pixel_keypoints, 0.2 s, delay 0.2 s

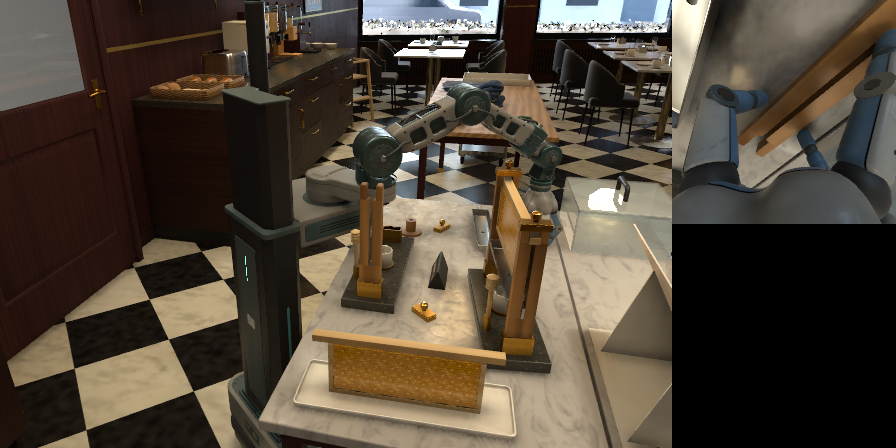R 589 44 1586, 1 91 40, 94 13 -31, 64, tips 0 -41 158, 124 0 138, 0 41 157, -124 0 138. Base. Camera 712, -1 -91 -41

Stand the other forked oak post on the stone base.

R699465500681518499706523501t500506500i500500500m500495500r500500500 B500500500
